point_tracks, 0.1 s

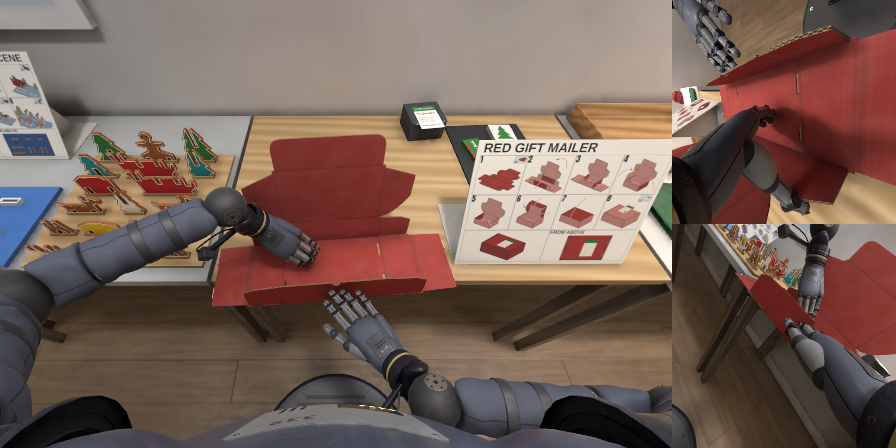R 38 246 610, -18 34 92, -56 -81 19, 30, tips 56 104 74, 27 143 97, 4 154 101, -16 142 101, -40 123 85. L -124 44 712, 3 -2 100, -76 -65 0, 96, tips 15 25 115, 21 -118 116, 4 -120 117, -12 -120 114, -29 -116 93. Base. Head 0 56. Camera 1448, 0 -57 -82
0: (368.8, 340.9, 0.499)
1: (359.4, 348.9, 0.605)
2: (346.2, 328.2, 0.615)
3: (0.056, 0.104, 0.074)
4: (0.027, 0.143, 0.097)
5: (0.004, 0.154, 0.101)
6: (-0.016, 0.142, 0.101)
7: (-0.040, 0.123, 0.085)
10: (273.3, 245.8, 0.592)
11: (267.4, 225.6, 0.712)
12: (302.7, 255.9, 0.712)
13: (0.015, 0.025, 0.115)
14: (0.021, -0.118, 0.116)
15: (0.004, -0.120, 0.117)
16: (-0.012, -0.120, 0.114)
17: (-0.029, -0.116, 0.093)
base: (0.000, 0.000, 0.000)
head: (0.000, 0.969)

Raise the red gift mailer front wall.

0: (365.5, 324.3, 0.520)
1: (358.2, 336.5, 0.625)
2: (345.2, 316.6, 0.636)
4: (0.027, 0.142, 0.098)
6: (-0.018, 0.146, 0.095)
10: (273.4, 249.8, 0.601)
11: (267.0, 229.3, 0.721)
12: (301.6, 259.7, 0.721)
13: (0.021, 0.026, 0.115)
14: (0.030, -0.127, 0.112)
15: (0.004, -0.119, 0.117)
16: (-0.012, -0.120, 0.113)
17: (-0.029, -0.117, 0.092)
base: (0.000, 0.000, 0.001)
